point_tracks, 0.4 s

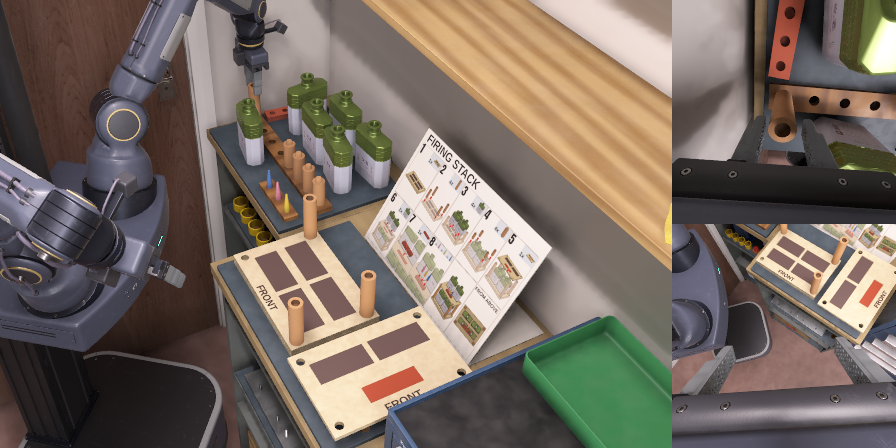R -285 65 1204, 20 29 94, 93 26 -28, 110. L -214 -360 2125, -1 74 67, 46 60 -65, 40. Base. Camera 1300, 1 -74 -67
0: (103.3, 245.9, 1.091)
1: (103.7, 255.0, 1.222)
2: (179.7, 279.3, 1.186)
10: (250.1, 43.7, 2.044)
11: (257.3, 90.3, 2.106)
12: (248.3, 79.0, 2.145)
base: (0.000, 0.000, 0.000)

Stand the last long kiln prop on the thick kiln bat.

0: (103.3, 245.6, 1.091)
1: (103.8, 254.7, 1.222)
2: (179.8, 279.1, 1.186)
10: (250.8, 53.3, 2.063)
11: (257.9, 99.2, 2.125)
12: (248.9, 87.9, 2.164)
